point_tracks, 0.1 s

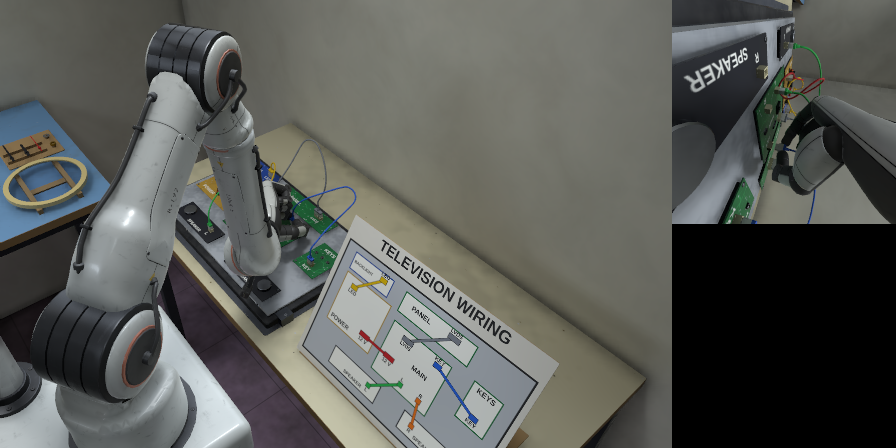R -89 -14 1362, 62 -2 79, -65 -58 49, 2, tips 24 49 155, 26 81 157, 9 63 92, -14 60 82, -31 58 74. Base. Camera 967, 0 -74 -67
0: (258.1, 217.6, 1.268)
1: (298.8, 219.6, 1.357)
2: (292.9, 214.1, 1.368)
3: (0.024, 0.049, 0.155)
4: (0.026, 0.081, 0.157)
5: (0.009, 0.063, 0.092)
6: (-0.014, 0.060, 0.082)
7: (-0.031, 0.058, 0.074)
base: (0.000, 0.000, 0.000)

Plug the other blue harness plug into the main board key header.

0: (258.0, 219.7, 1.269)
1: (298.5, 220.3, 1.358)
2: (293.0, 215.4, 1.368)
3: (0.025, 0.056, 0.152)
4: (0.027, 0.075, 0.154)
5: (0.009, 0.064, 0.090)
6: (-0.015, 0.061, 0.079)
7: (-0.031, 0.059, 0.073)
